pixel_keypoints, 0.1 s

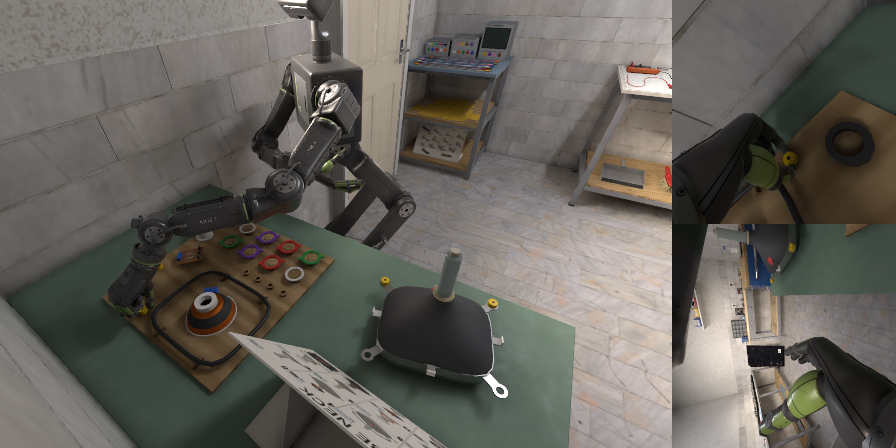R 52 -181 995, 91 -41 -7, 39 90 -20, 96, tips 15 -12 123, 21 106 124, 4 106 125, -13 107 122, -28 104 102. L -474 205 762, 2 79 62, 71 -44 54, 8, tips 15 -29 125, 15 -62 126, 6 -44 74, -10 -40 66, -21 -39 60. Base. Camera 650, -3 -78 -62

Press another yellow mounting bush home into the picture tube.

R481437500508390500523437500 L284574500309621497301628503t501487496i502512496m500500497r500500497l501500497 B500500500
